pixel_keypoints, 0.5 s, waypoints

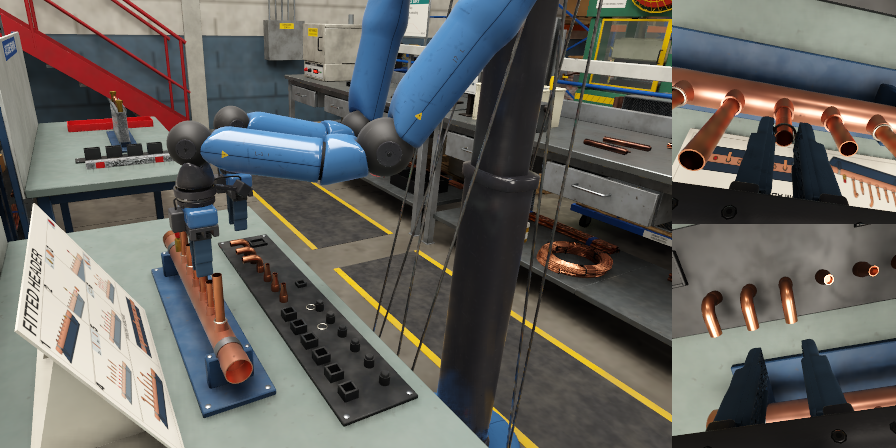R -225 -5 1111, -2 92 39, 46 35 -81, 32. L -242 76 878, -2 92 38, 46 35 -82, 20. Base. Camera 555, 2 -92 -38

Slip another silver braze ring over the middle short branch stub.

R399420501398489500405501500 L363499517369592526367584507 B499501500
